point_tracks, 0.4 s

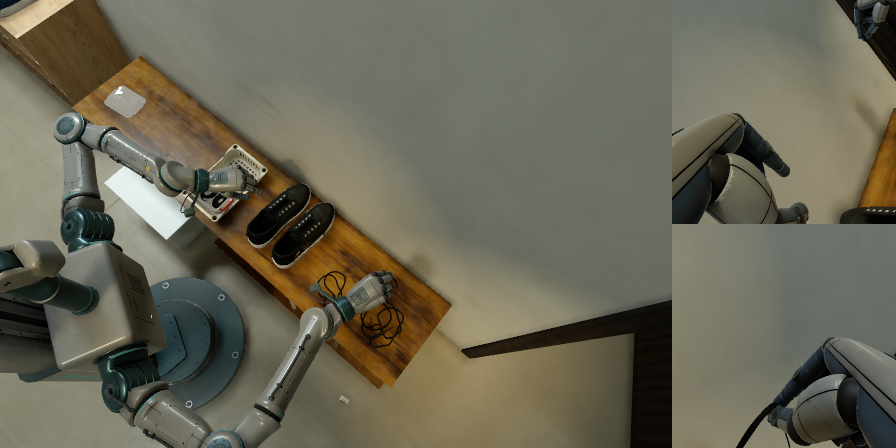R 132 139 1111, 63 -16 76, 56 -58 -59, 0, tips 16 45 123, 17 57 121, 7 37 76, -8 29 64, -17 31 56. L -240 -86 1214, 46 24 85, -88 28 39, 13, tips 15 -25 122, 15 -70 123, 6 -36 87, -8 -31 78, -18 -33 70. Camera 1849, 4 -35 -94
0: (358.3, 288.5, 1.020)
1: (382.9, 277.9, 1.117)
2: (387.7, 274.0, 1.106)
3: (0.016, 0.045, 0.123)
4: (0.017, 0.057, 0.121)
5: (0.007, 0.037, 0.076)
6: (-0.008, 0.029, 0.064)
7: (-0.017, 0.031, 0.056)
10: (222.6, 179.3, 1.112)
11: (246.8, 194.8, 1.221)
12: (256.0, 191.3, 1.208)
13: (0.015, -0.025, 0.122)
14: (0.015, -0.070, 0.123)
15: (0.006, -0.036, 0.087)
16: (-0.008, -0.031, 0.078)
17: (-0.018, -0.033, 0.070)

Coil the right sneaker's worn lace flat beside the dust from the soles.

0: (352.2, 258.7, 1.094)
1: (374.8, 252.1, 1.193)
2: (379.4, 248.2, 1.182)
3: (0.016, 0.061, 0.116)
4: (0.019, 0.044, 0.117)
5: (0.007, 0.035, 0.073)
6: (-0.008, 0.029, 0.063)
7: (-0.016, 0.031, 0.058)
10: (222.5, 179.2, 1.112)
11: (246.7, 194.8, 1.221)
12: (256.0, 191.2, 1.208)
15: (0.006, -0.037, 0.086)
16: (-0.009, -0.032, 0.078)
17: (-0.018, -0.032, 0.070)
